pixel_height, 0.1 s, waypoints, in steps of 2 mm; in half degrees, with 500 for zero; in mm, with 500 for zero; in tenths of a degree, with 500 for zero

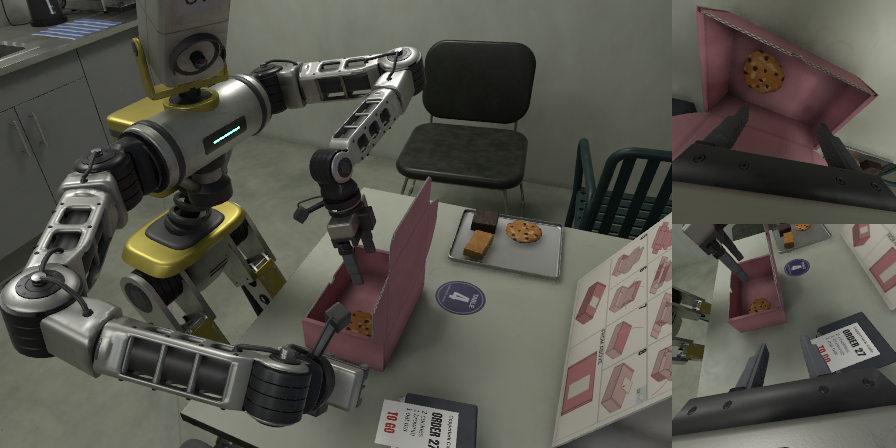R -21 591 486, 32 67 68, 91 0 -42, 45. L 17 641 778, 24 96 -11, 26 4 96, 93. Base. Camera 1521, -3 58 82, 100 6 0

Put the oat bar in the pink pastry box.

R344366465 L376239440498475509493 B501500500
